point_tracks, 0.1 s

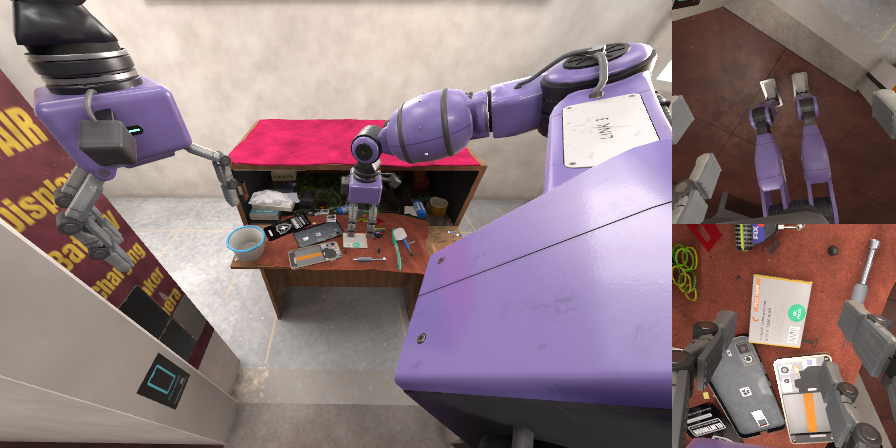R 75 -6 694, 0 70 71, -8 71 -70, 75. L -206 1 309, 0 74 67, 71 -47 52, 128. Camera 1320, 0 -74 -67
0: (363.2, 189.1, 0.609)
1: (359.6, 210.6, 0.727)
2: (359.5, 232.6, 0.660)
10: (129.5, 135.4, 0.229)
11: (234.4, 201.0, 0.348)
12: (116.8, 253.2, 0.271)

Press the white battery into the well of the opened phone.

0: (358.9, 195.0, 0.629)
1: (354.7, 214.3, 0.748)
2: (356.6, 236.4, 0.682)
10: (129.5, 135.4, 0.229)
11: (234.4, 201.1, 0.347)
12: (116.8, 253.2, 0.271)
